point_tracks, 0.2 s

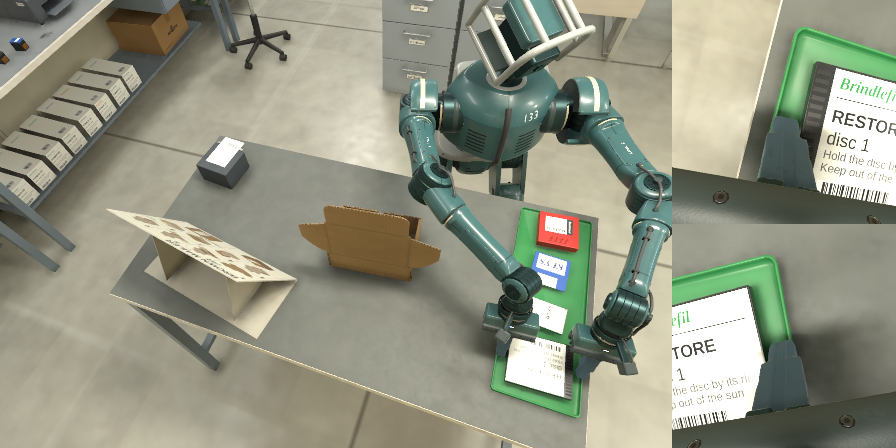R 390 297 1000, 2 82 58, -93 -19 30, 0. L 554 332 954, -7 80 59, -95 -24 21, 0. Base. Camera 1059, -9 -55 -83
0: (511.5, 313.5, 0.931)
1: (504.9, 350.0, 0.997)
2: (495.9, 347.7, 1.003)
10: (605.1, 336.3, 0.883)
11: (576.6, 369.4, 0.956)
12: (586.2, 372.2, 0.952)
base: (0.000, 0.000, 0.000)

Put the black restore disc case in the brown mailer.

0: (511.1, 313.6, 0.933)
1: (504.6, 350.1, 0.999)
2: (495.5, 347.7, 1.005)
10: (604.4, 336.7, 0.886)
11: (576.0, 369.7, 0.959)
12: (585.7, 372.5, 0.954)
